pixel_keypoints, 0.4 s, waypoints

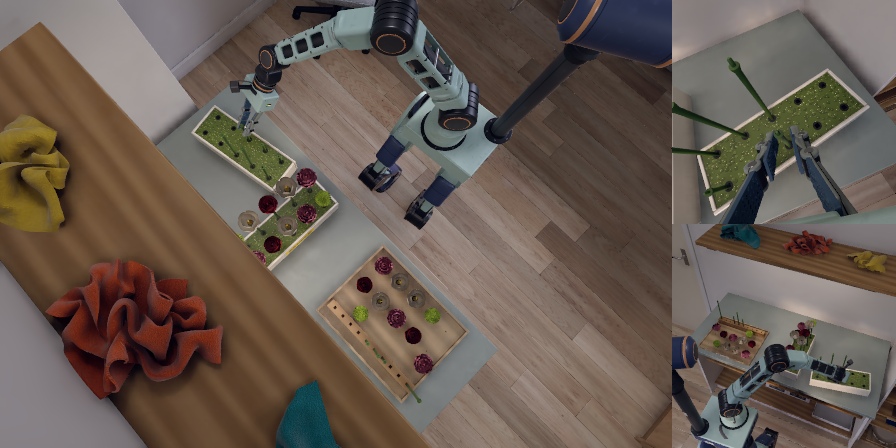R -295 -314 1184, -48 46 75, -56 -82 15, 22. Base. Camera 1260, 0 -18 -98

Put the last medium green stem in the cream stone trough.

R422310493414358493407343493 B500500500
